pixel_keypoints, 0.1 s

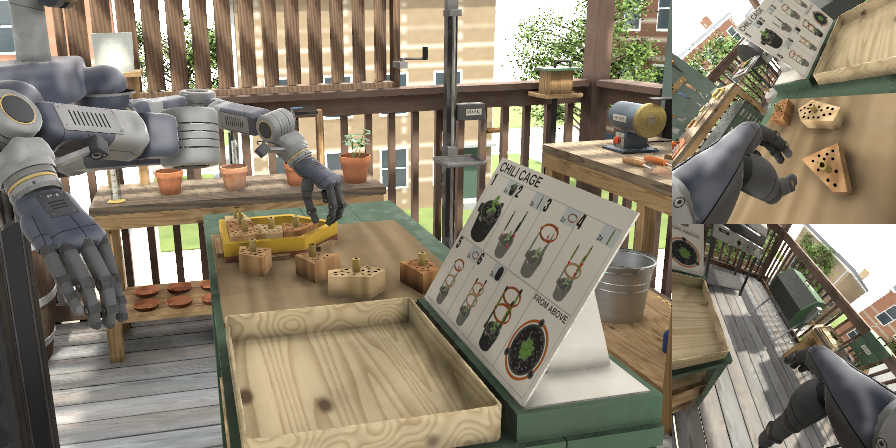R -290 93 850, 6 97 23, 75 11 -66, 96, tips 15 -12 123, 21 106 124, 4 106 125, -13 107 122, -28 104 102. L -29 -13 1624, 8 97 25, -87 -6 49, 23, tips 15 -28 124, 24 -66 125, 6 -66 125, -10 -40 66, -21 -40 59. Base. Camera 559, -3 -96 -27

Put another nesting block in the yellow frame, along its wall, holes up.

R239468500229604500281631500 L494419465488500466508502466t500500500i500500500m500500500r500500500l500501501
